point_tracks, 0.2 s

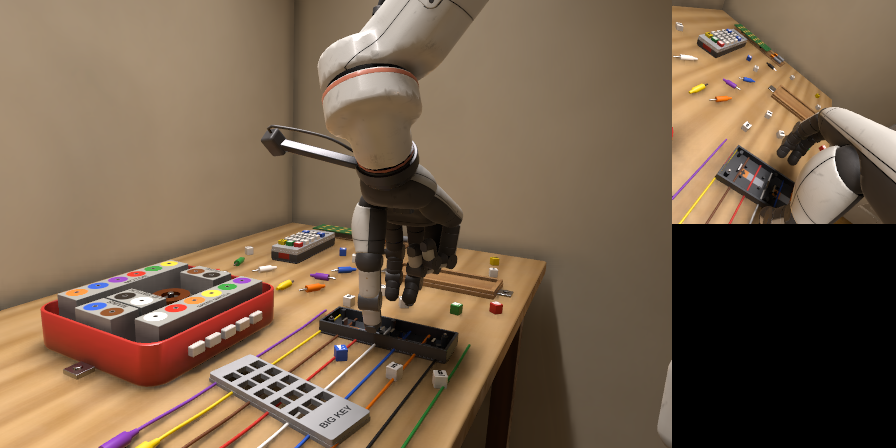R 66 98 634, -2 97 24, 46 -20 87, 76, tips 21 18 177, 33 115 178, 9 115 178, -14 57 94, -30 55 84. Base. Camera 281, 3 -98 -21
0: (391.4, 208.0, 0.606)
1: (372.3, 313.4, 0.593)
2: (399.7, 288.3, 0.676)
3: (0.021, 0.018, 0.177)
4: (0.033, 0.115, 0.178)
5: (0.009, 0.115, 0.178)
6: (-0.014, 0.057, 0.094)
7: (-0.030, 0.055, 0.084)
base: (0.000, 0.000, 0.000)

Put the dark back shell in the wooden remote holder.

0: (390.3, 210.3, 0.607)
1: (371.0, 315.5, 0.594)
2: (399.1, 290.2, 0.676)
3: (0.022, 0.018, 0.177)
4: (0.033, 0.114, 0.178)
